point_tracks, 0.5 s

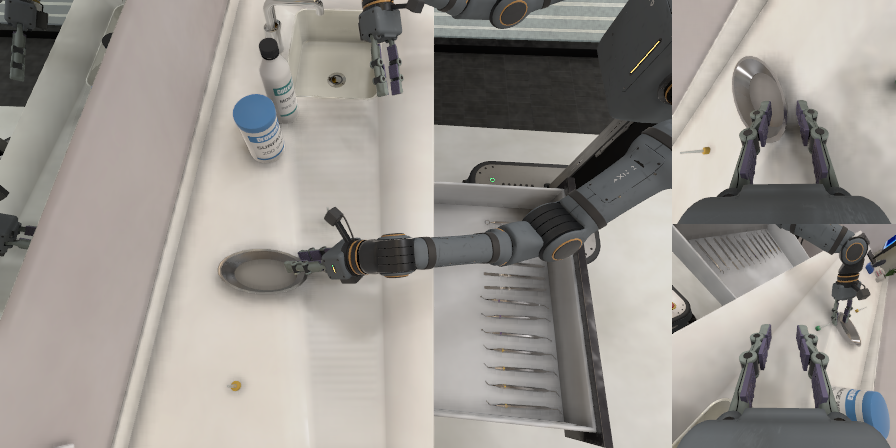R 111 -288 822, 17 96 22, -72 28 -64, 34. L -74 77 817, -77 10 63, 55 -42 73, 34. Camera 1653, -5 -37 -93
0: (379.7, 23.4, 0.795)
1: (396.3, 84.4, 0.839)
2: (379.8, 85.7, 0.804)
10: (344.4, 257.3, 0.741)
11: (307.0, 253.8, 0.837)
12: (291.0, 266.4, 0.797)

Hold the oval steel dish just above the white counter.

0: (379.8, 23.2, 0.795)
1: (396.4, 84.2, 0.839)
2: (379.9, 85.6, 0.804)
10: (344.3, 257.3, 0.742)
11: (302.1, 257.8, 0.825)
12: (296.1, 262.8, 0.810)
